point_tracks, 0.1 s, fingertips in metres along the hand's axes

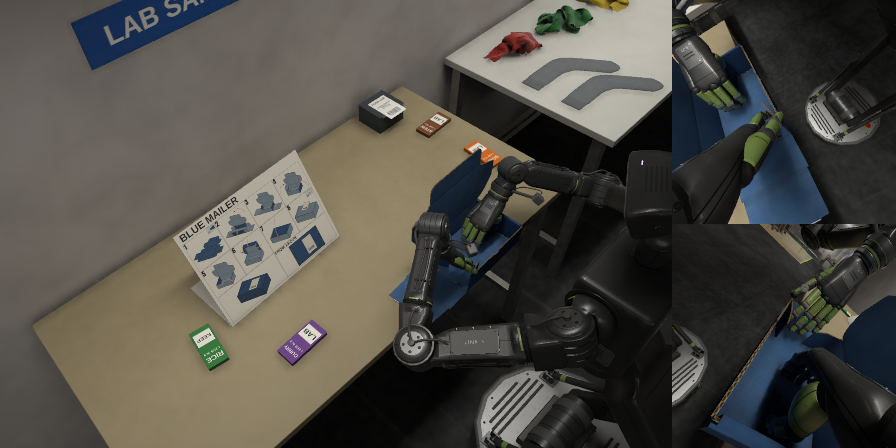R 430 45 1669, 6 65 76, -73 55 -41, 58, tips 15 10 124, 22 83 125, 4 83 125, -13 86 122, -28 88 109. L 293 165 1515, -12 91 40, -68 22 -70, 30, tips 54 -105 74, 28 -145 92, 4 -154 102, -18 -145 97, -40 -124 85. Base. Camera 2186, -7 -65 -76
0: (488.7, 210.9, 1.578)
1: (490.9, 230.9, 1.686)
2: (474.2, 246.0, 1.653)
3 thumb: (0.015, 0.010, 0.124)
4 index: (0.022, 0.083, 0.125)
5 middle: (0.004, 0.083, 0.125)
6 ring: (-0.013, 0.086, 0.122)
7 little: (-0.028, 0.088, 0.109)
10: (455.0, 245.0, 1.467)
11: (440.6, 288.4, 1.498)
12: (450.9, 282.8, 1.532)
13 thumb: (0.054, -0.105, 0.074)
14 index: (0.028, -0.145, 0.092)
15 middle: (0.004, -0.154, 0.102)
16 ring: (-0.018, -0.145, 0.097)
17 little: (-0.040, -0.124, 0.085)
base: (0.000, 0.000, 0.000)

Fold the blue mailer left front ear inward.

0: (488.0, 214.2, 1.589)
1: (491.3, 233.2, 1.697)
2: (474.0, 249.0, 1.664)
3 thumb: (0.015, 0.009, 0.124)
4 index: (0.021, 0.085, 0.125)
5 middle: (0.004, 0.086, 0.126)
7 little: (-0.028, 0.087, 0.109)
10: (455.6, 248.1, 1.424)
11: (441.4, 290.2, 1.471)
12: (451.5, 282.1, 1.504)
13 thumb: (0.053, -0.105, 0.074)
14 index: (0.028, -0.144, 0.094)
15 middle: (0.004, -0.154, 0.101)
17 little: (-0.040, -0.124, 0.084)
